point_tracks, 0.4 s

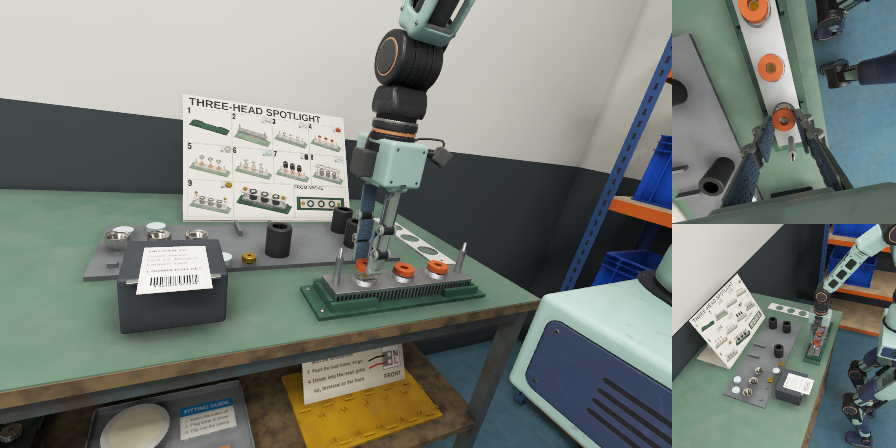R 52 49 526, -15 93 34, 42 37 -83, 34. Base. Camera 291, 15 -93 -33
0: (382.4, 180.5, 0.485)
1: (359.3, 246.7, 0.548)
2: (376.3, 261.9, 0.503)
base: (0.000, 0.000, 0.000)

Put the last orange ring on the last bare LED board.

0: (382.5, 181.5, 0.486)
1: (361.7, 249.5, 0.543)
2: (373.9, 260.4, 0.511)
